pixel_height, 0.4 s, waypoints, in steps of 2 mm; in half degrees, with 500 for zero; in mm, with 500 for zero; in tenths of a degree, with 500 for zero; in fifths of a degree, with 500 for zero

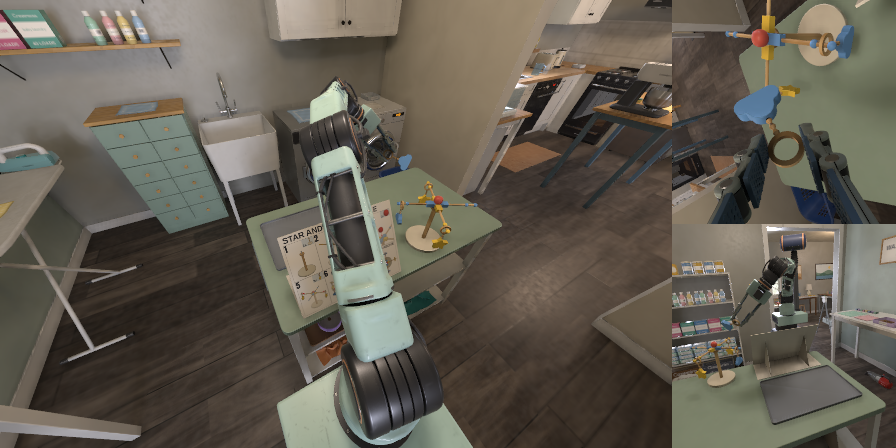R 186 383 773, 67 72 17, -67 69 -27, 35. Base. Head -27 44. Camera 1589, 0 70 72, 100 0 0

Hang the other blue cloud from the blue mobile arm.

R414151603549551515486 B500500500
